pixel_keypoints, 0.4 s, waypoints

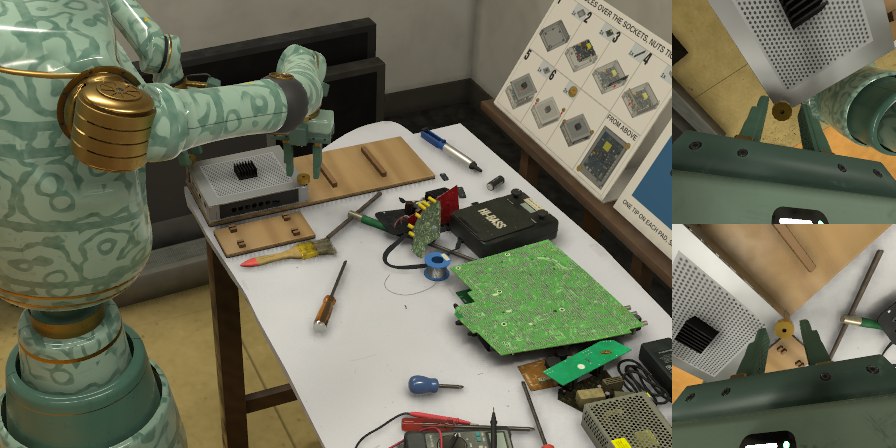R -62 -102 2077, 0 83 56, 99 9 -14, 40. L -283 -136 2137, 20 85 48, -37 52 -77, 39. Base. Camera 1159, 0 -83 -56

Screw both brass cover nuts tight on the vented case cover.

R465334500 L347312495349405500356382501 B500500500
